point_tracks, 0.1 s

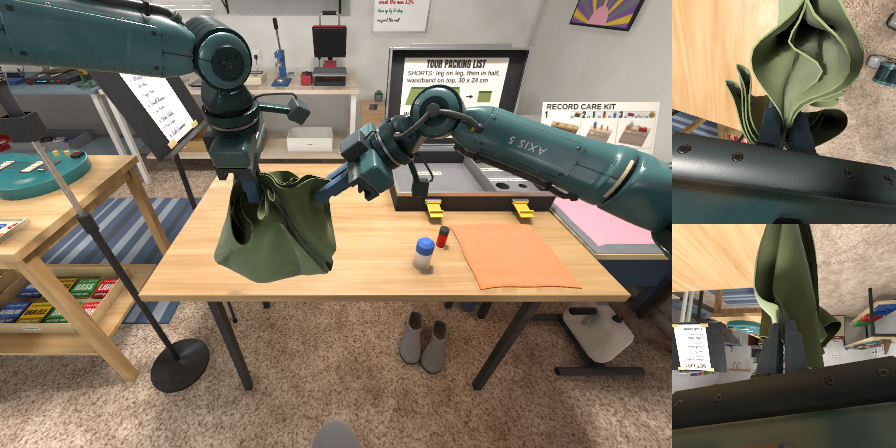R -22 -54 487, -74 43 51, -1 76 -65, 5. L -132 -53 482, 0 65 76, -1 76 -65, 8. Base. Head 0 38. Camera 1348, 0 -79 -62
0: (381.3, 150.4, 0.425)
1: (322.2, 185.6, 0.495)
2: (321.6, 195.7, 0.479)
10: (235.7, 125.3, 0.390)
11: (253.0, 197.0, 0.473)
12: (256.1, 185.1, 0.491)
base: (0.000, 0.000, 0.000)
head: (0.000, 0.663)

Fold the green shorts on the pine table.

0: (381.4, 150.3, 0.425)
1: (322.2, 185.2, 0.495)
2: (321.6, 196.0, 0.478)
10: (235.6, 124.9, 0.389)
11: (253.3, 195.8, 0.473)
12: (255.9, 185.6, 0.489)
head: (0.002, 0.662)
